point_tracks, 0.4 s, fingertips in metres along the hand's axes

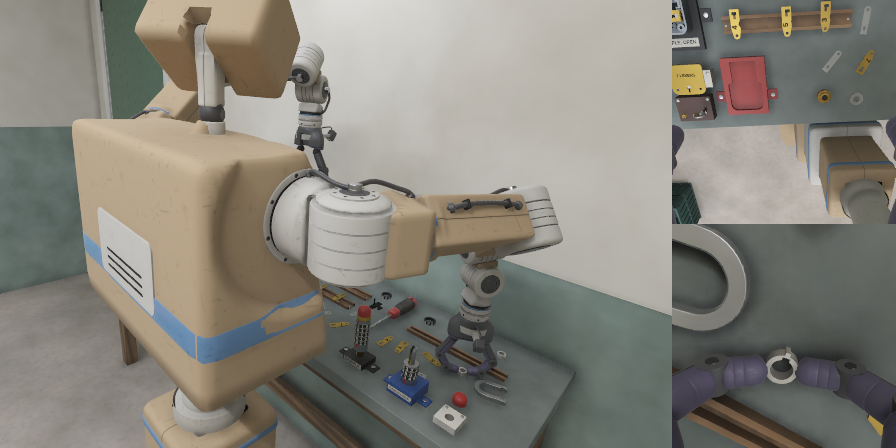R 274 328 888, -8 95 32, -98 -13 14, 15, tips 0 -18 129, 0 14 130. L -76 -102 1049, -8 95 32, 71 27 -65, 126, tips 0 75 146, 0 -74 147. Base. Camera 569, 7 -95 -32
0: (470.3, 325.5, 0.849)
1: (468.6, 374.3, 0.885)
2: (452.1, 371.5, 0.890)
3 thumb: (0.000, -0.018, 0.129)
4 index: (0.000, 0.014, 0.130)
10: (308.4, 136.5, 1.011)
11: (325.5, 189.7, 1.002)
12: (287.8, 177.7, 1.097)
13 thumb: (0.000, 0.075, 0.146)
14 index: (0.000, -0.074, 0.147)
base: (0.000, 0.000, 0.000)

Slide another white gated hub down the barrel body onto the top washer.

0: (471.2, 321.0, 0.846)
1: (465.8, 369.6, 0.883)
2: (456.3, 367.9, 0.886)
3 thumb: (0.000, -0.015, 0.129)
4 index: (0.000, 0.010, 0.128)
10: (308.3, 136.4, 1.011)
11: (325.4, 189.6, 1.002)
12: (287.8, 177.7, 1.096)
